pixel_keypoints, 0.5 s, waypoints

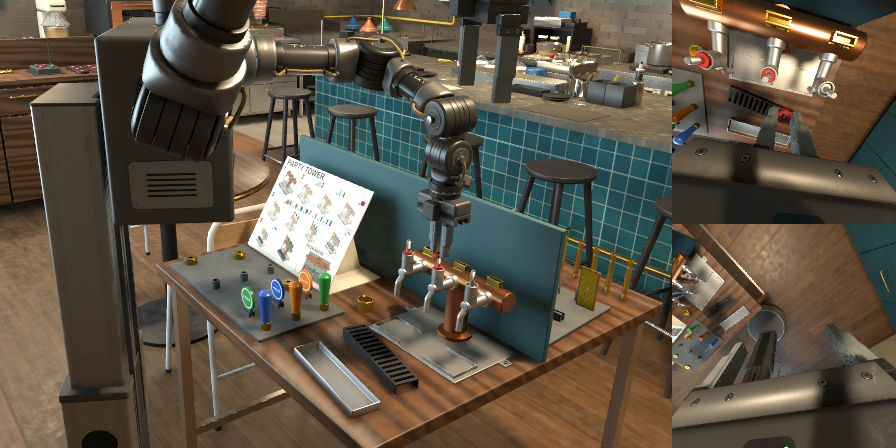R 177 -169 801, -2 93 36, 15 36 -92, 110. L 221 54 1410, -3 93 36, 59 31 -74, 19. Base. Camera 817, 2 -93 -36

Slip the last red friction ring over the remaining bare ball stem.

R655138499627277499665304499 L643461478643546481632538478 B500500500
